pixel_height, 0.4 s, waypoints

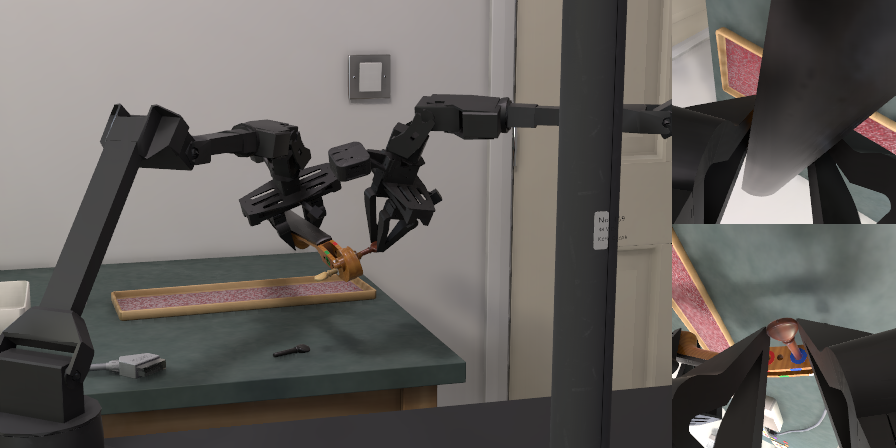R 55 308 1513, -32 89 32, 35 42 -84, 21. L -57 336 1670, 12 84 54, -89 33 -31, 27. Camera 461, 0 18 98, 100 1 0

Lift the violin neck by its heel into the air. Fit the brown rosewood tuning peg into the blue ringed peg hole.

R375239152500500500490 L299238124500500500490
